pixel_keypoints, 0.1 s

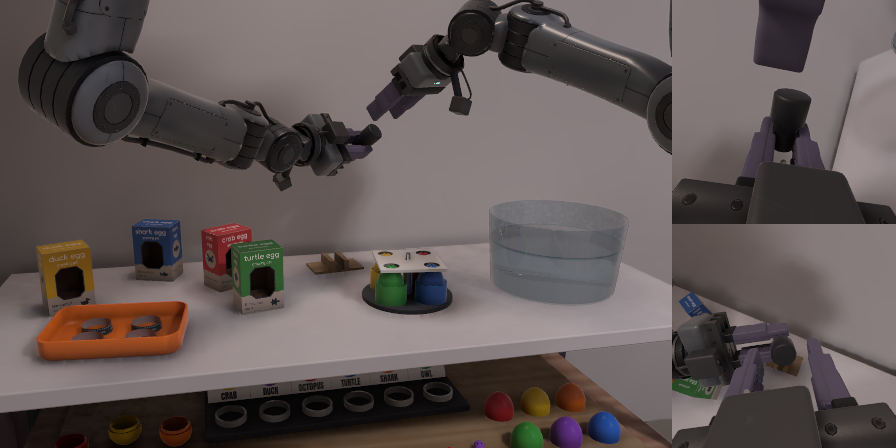R 85 -196 1048, -58 46 67, 68 -19 71, 46. L 41 -141 1094, 66 -10 74, 42 87 -26, 21. Base. Camera 371, 0 -97 -25

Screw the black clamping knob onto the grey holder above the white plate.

R597262500 L472380512521378511516363505 B500500500
